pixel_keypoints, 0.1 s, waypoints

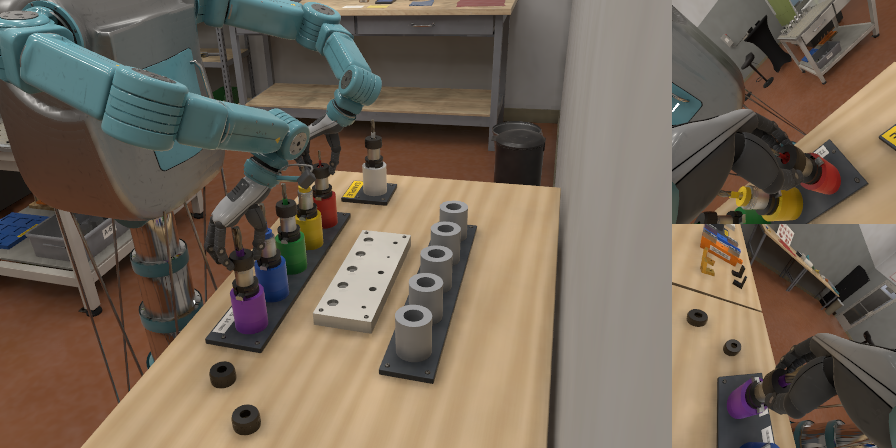R -162 56 1078, 6 88 47, -89 26 -37, 33, tips 16 23 124, 24 71 125, 6 71 125. L -34 -125 1410, 6 88 47, 96 8 -28, 33, tips 16 -23 124, 24 -71 125, 5 -71 125. Base. Camera 702, -6 -88 -47

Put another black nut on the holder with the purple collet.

R396453501416543498395552503t502529490i498484496m500485495 L480339501490419498478413504t503470491i498516496m500513496 B500500500
